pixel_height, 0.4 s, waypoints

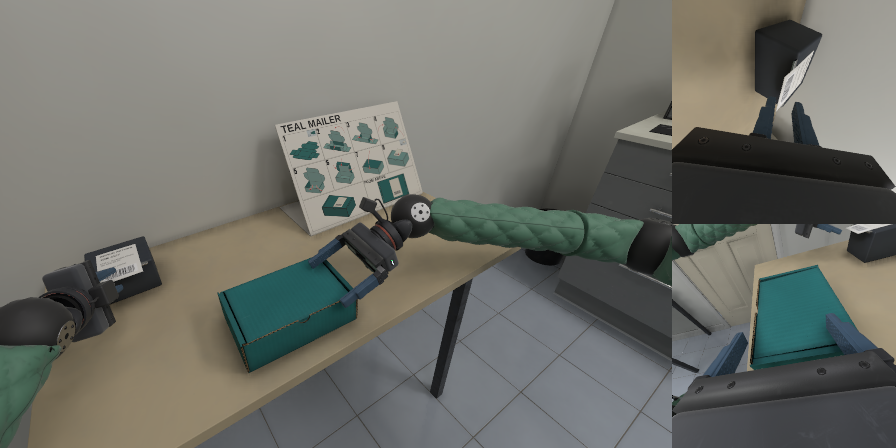R -20 423 470, -80 36 -48, -52 -3 85, 110. L -423 408 458, -19 40 90, -24 -90 36, 24. Base. Camera 504, -1 54 84, 100 2 0

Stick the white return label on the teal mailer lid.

R329280076498500497500 L118276081 B500500500
